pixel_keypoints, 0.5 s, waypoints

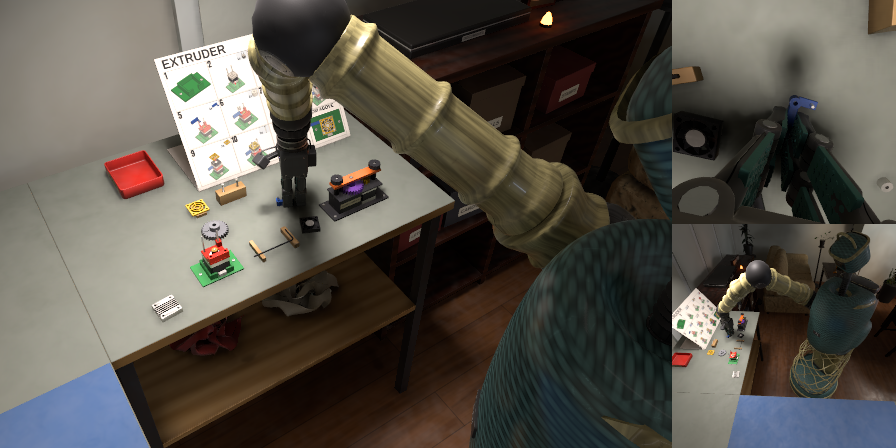R -94 -60 1339, -2 72 69, -16 -68 71, 7. Base. Camera 895, 2 -73 -68

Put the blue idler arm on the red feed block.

R456382488457453490457444487 B500500500
